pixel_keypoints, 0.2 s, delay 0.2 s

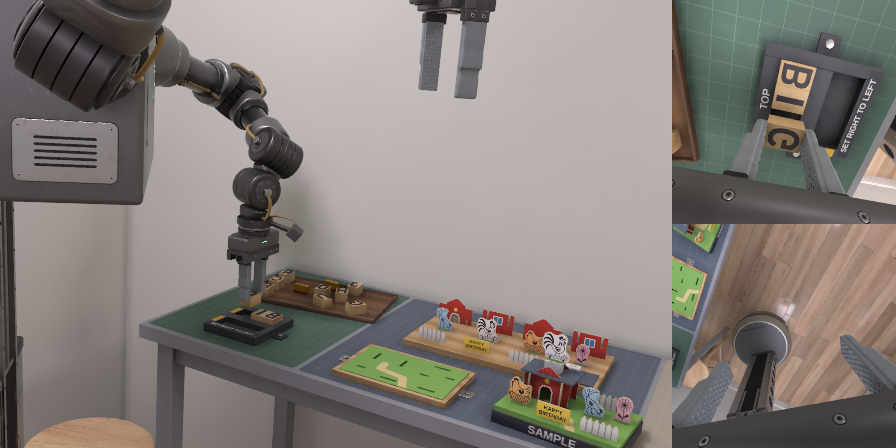R 117 -150 807, -7 97 23, 19 24 -95, 110. L -167 134 1506, -7 97 22, -50 16 -85, 35. Base. Camera 548, 7 -97 -23

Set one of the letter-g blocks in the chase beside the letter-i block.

R621125500 L418517501408608503421599498 B500500500
